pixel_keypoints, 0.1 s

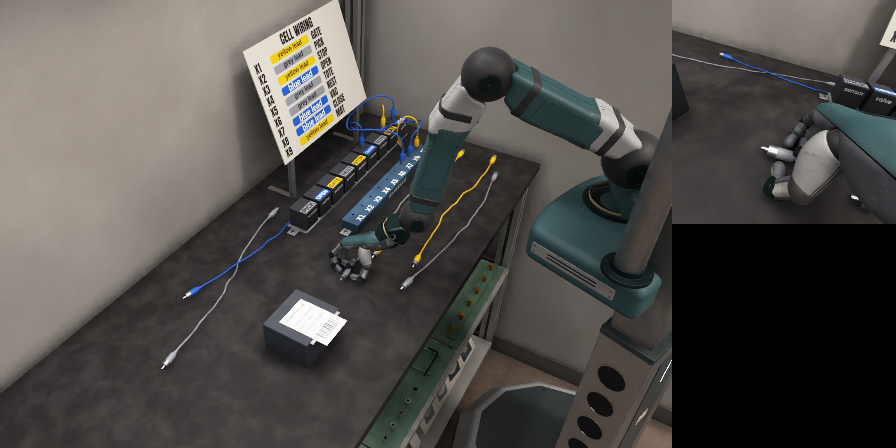R 22 126 1473, -30 91 28, -77 -40 49, 14, tips 17 27 106, 17 67 108, 6 43 74. Base. Camera 1027, 0 -77 -63

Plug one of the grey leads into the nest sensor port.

R524510501513583502504575500t500503500i501495500m500500500 B500500500
